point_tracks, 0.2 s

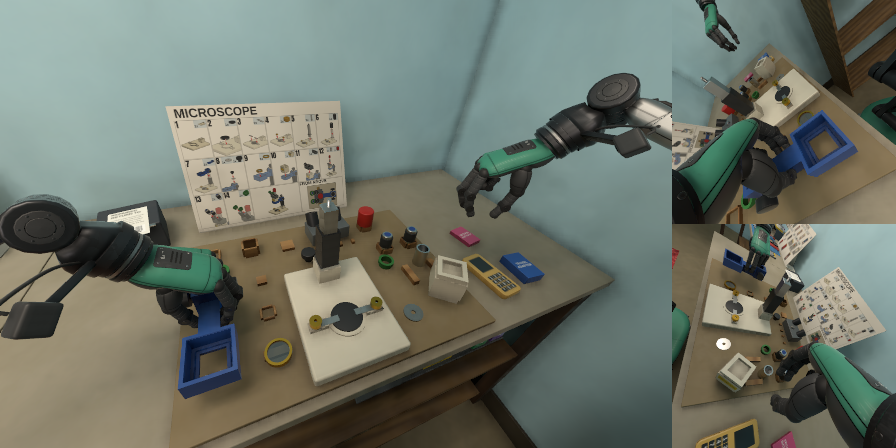R 279 -27 484, -4 79 61, -97 -17 16, 28, tips 15 25 124, 24 68 126, 6 68 125, -10 40 66, -21 39 60. L -194 142 389, -6 79 61, -94 17 -31, 24, tips 15 -28 124, 24 -67 125, 6 -67 125, -10 -40 60, -21 -40 54. Base. Head -14 26. Camera 441, 5 -79 -61
0: (511.4, 147.4, 0.410)
1: (495.4, 210.9, 0.480)
2: (468.6, 206.8, 0.487)
3: (0.015, 0.025, 0.124)
4: (0.024, 0.068, 0.126)
5: (0.006, 0.068, 0.125)
6: (-0.010, 0.040, 0.066)
7: (-0.021, 0.039, 0.060)
10: (184.2, 261.6, 0.315)
11: (192.2, 320.4, 0.382)
12: (223.6, 312.2, 0.395)
13: (0.015, -0.028, 0.124)
14: (0.024, -0.067, 0.125)
15: (0.006, -0.067, 0.125)
16: (-0.010, -0.040, 0.060)
17: (-0.021, -0.040, 0.054)
base: (0.000, 0.000, 0.000)
head: (-0.250, 0.452)

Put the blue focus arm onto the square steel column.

0: (511.6, 147.9, 0.411)
1: (495.7, 211.3, 0.480)
2: (468.8, 207.1, 0.487)
4: (0.024, 0.068, 0.125)
5: (0.006, 0.067, 0.125)
6: (-0.010, 0.041, 0.066)
10: (188.4, 220.5, 0.288)
11: (201.8, 290.3, 0.357)
12: (224.3, 285.1, 0.366)
13: (0.018, -0.059, 0.112)
14: (0.022, -0.050, 0.120)
15: (0.005, -0.051, 0.118)
16: (-0.010, -0.041, 0.058)
17: (-0.021, -0.040, 0.053)
head: (-0.249, 0.453)
